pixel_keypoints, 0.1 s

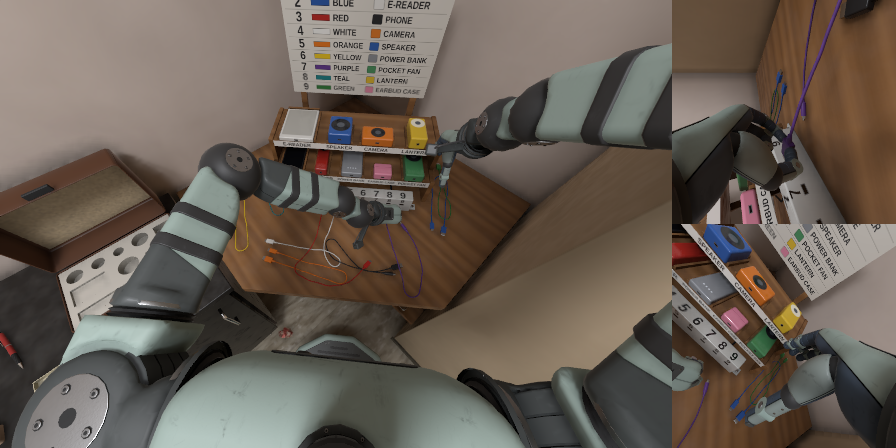R 233 -130 528, 0 52 85, 9 -85 52, 81, tips 13 -10 103, 18 89 104, 3 90 105, -11 90 102. L 153 -22 733, 1 -6 100, -100 0 1, 4, tips 15 -28 90, 15 -52 92, 5 -38 53, -9 -36 47. Base. Head 5 58. Camera 1477, 0 -52 -85

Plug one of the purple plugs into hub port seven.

R626341501605438500599390501 L551485507542485506546485505t501485492i503514492m500500501r500501500 B500500500
